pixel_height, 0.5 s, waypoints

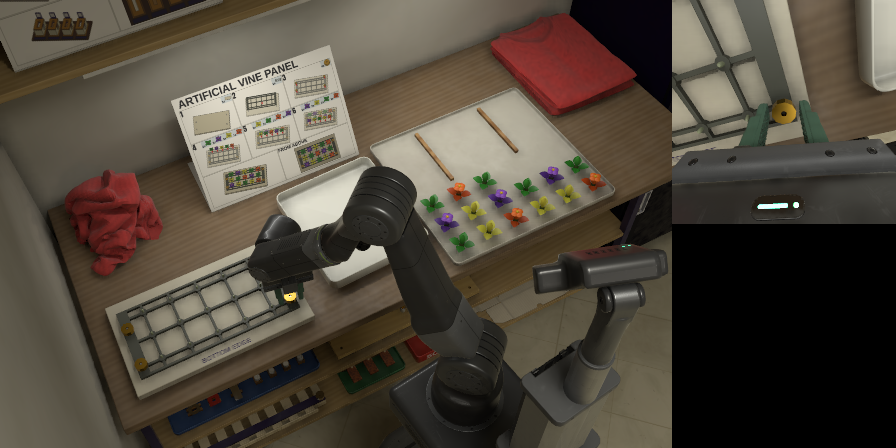R -179 1474 941, 0 100 0, 96 0 27, 35. Base. Camera 1520, -4 79 61, 100 5 0

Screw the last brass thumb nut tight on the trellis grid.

R289295046500372500500 B500500500
